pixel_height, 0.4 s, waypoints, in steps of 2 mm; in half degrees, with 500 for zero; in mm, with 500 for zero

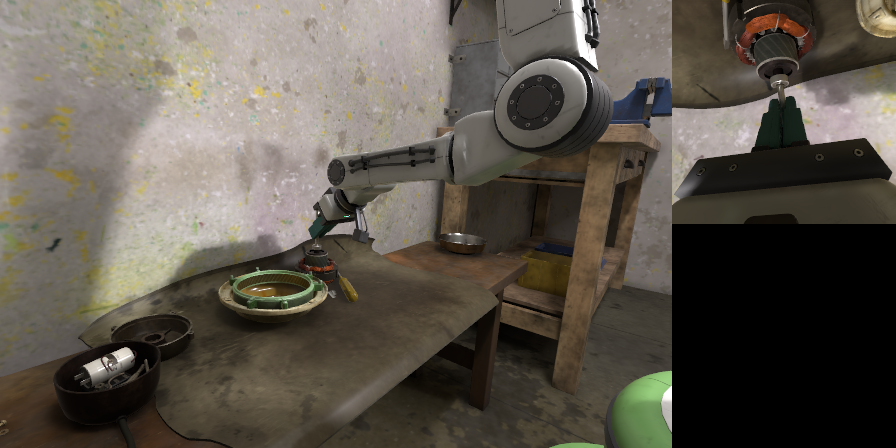R -37 187 834, -51 65 56, -74 0 -67, 7. Camera 766, 1 20 98, 100 -3 0

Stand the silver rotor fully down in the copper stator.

R316234285500500500493
